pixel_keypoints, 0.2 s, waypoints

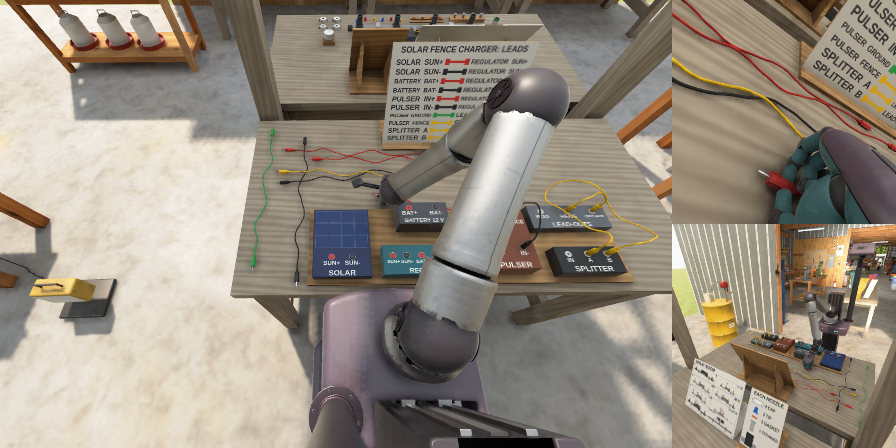R 163 -89 951, 0 47 88, 25 -85 45, 0, tips 18 36 104, 20 57 105, 6 43 71, -10 40 63, -21 39 57. Base. Head 0 62. Camera 1643, 0 -47 -88

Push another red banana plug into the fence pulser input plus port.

R554415458548453463549446463t503521487i504480488m500500495r500500495l501501497 B500500500
